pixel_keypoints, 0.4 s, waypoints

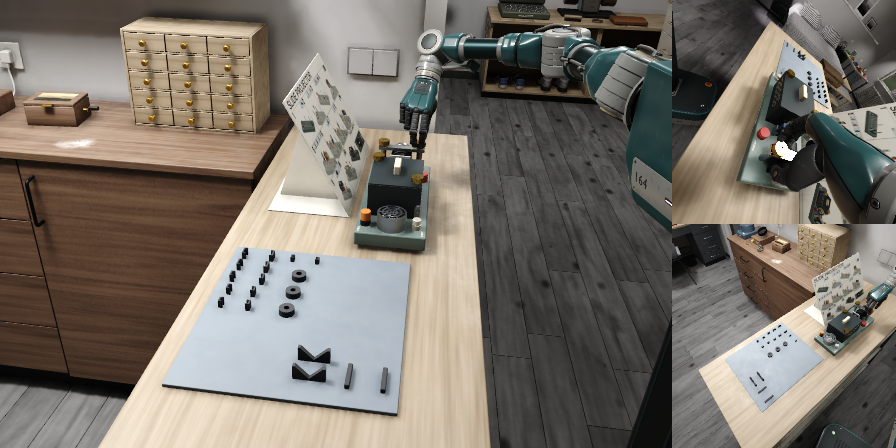R 209 -210 1544, -4 88 48, -38 43 -82, 37, tips 15 24 124, 25 75 126, 7 76 126, -10 40 66, -22 39 59. Base. Camera 695, 2 -87 -49

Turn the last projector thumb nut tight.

R582304487580371486573381490t500500500i498493500m499495498r500500499l500500500 B500500500
